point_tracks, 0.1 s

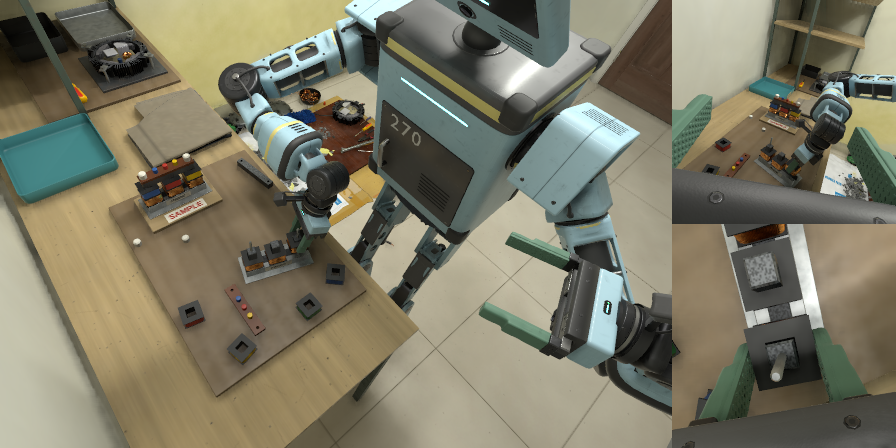R -95 39 958, -37 63 68, -37 -77 51, 46. L 211 63 480, -86 -42 28, 51 -66 55, 110. Base. Camera 1709, 10 -58 -81
0: (313.2, 206.7, 0.876)
1: (301.4, 249.1, 0.941)
2: (292.9, 228.2, 0.974)
10: (606.3, 321.5, 0.445)
11: (517.1, 238.2, 0.515)
12: (489.4, 315.2, 0.444)
base: (0.000, 0.000, 0.000)

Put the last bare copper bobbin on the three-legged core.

0: (313.1, 208.0, 0.880)
1: (300.6, 248.3, 0.947)
2: (293.5, 230.9, 0.975)
